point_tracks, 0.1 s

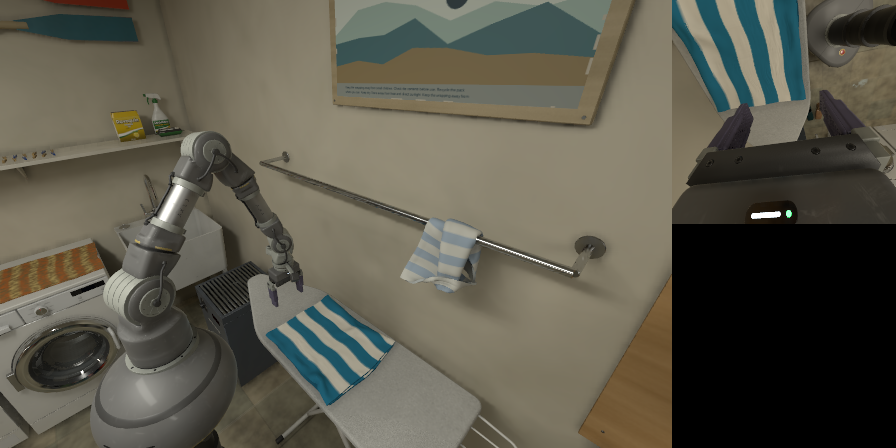R -169 248 1052, 3 89 46, -73 34 -60, 94. Camera 1831, -3 -89 -46
0: (282.8, 265.8, 0.997)
1: (299.7, 286.4, 1.086)
2: (272.8, 302.0, 1.018)

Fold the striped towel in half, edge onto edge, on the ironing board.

done
